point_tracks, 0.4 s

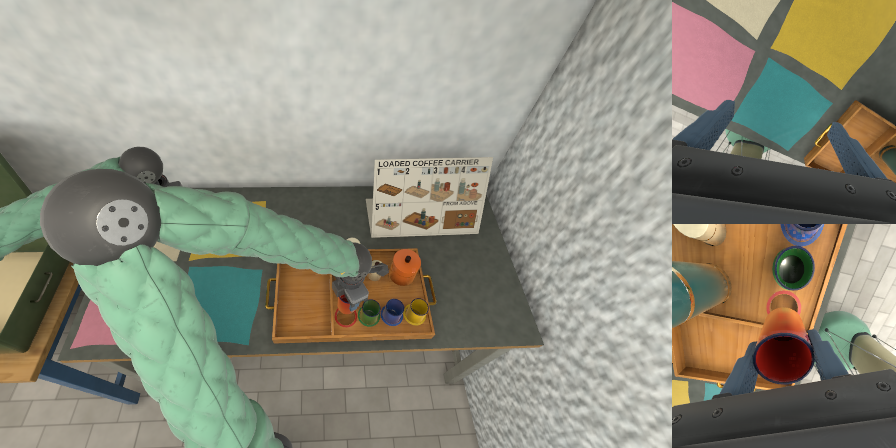R 33 206 950, -3 58 82, 46 74 -50, 55. L -450 -12 941, -3 58 82, 94 -26 22, 110. Base. Camera 1902, 3 -58 -82
0: (349.6, 277.4, 0.852)
1: (340.6, 285.3, 0.968)
2: (353.2, 307.7, 0.931)
10: (156.3, 190.6, 0.843)
11: (197.8, 212.8, 0.955)
12: (149.1, 224.9, 0.927)
base: (0.000, 0.000, 0.000)

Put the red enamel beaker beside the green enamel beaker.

0: (352.9, 277.7, 0.854)
1: (344.0, 287.1, 0.968)
2: (354.9, 306.4, 0.936)
10: (160.2, 190.4, 0.843)
11: (200.9, 212.7, 0.955)
12: (152.2, 224.6, 0.926)
base: (0.001, 0.002, 0.002)
